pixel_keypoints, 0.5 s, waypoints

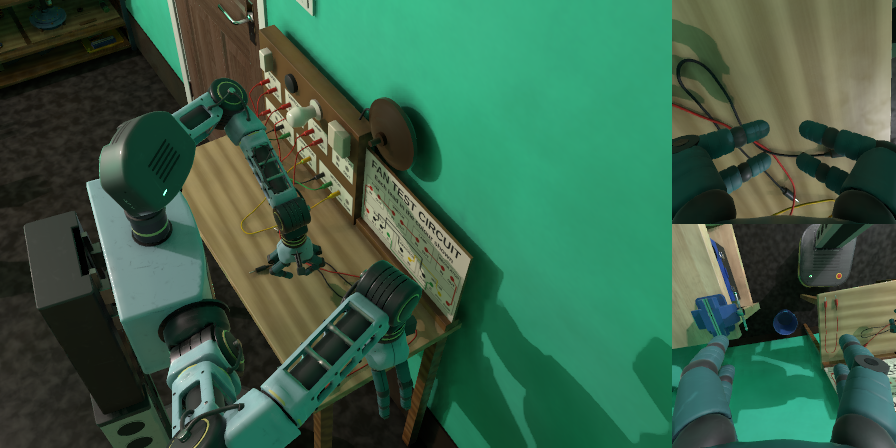R 65 231 1036, -2 63 77, -39 -72 58, 112, tips 19 -66 131, 19 66 131, -19 66 131, -19 -66 131. L -97 119 1629, 1 63 78, -98 18 -13, 25, tips 19 21 109, 19 -20 109, -19 -20 109, -19 20 109. Base. Camera 1382, 2 -63 -77

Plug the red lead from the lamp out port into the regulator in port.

R545658500558770500523664500 L481519507475559511486571498t500500500i500500500m500499501r500500500 B500500500
